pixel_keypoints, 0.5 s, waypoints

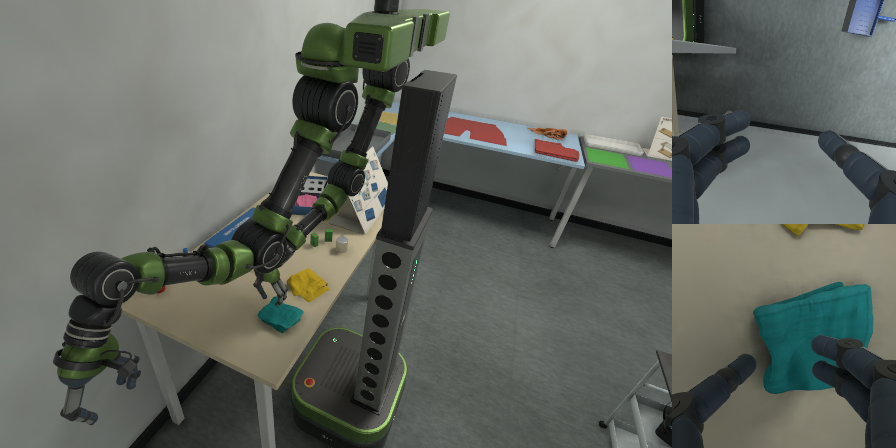R -224 258 1295, 5 86 51, 89 20 -42, 45, tips 0 -32 145, 12 30 146, -12 30 146. L -402 307 657, -5 83 56, -35 51 -79, 55, tips 0 37 146, 12 -36 147, -12 -35 147. Base. Camera 1014, 6 -83 -56

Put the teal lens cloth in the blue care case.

R429583515429620511441626514t500499500i500500500m500500500 L252692500254787496292728503t500501500i500500500m500500500 B500500500
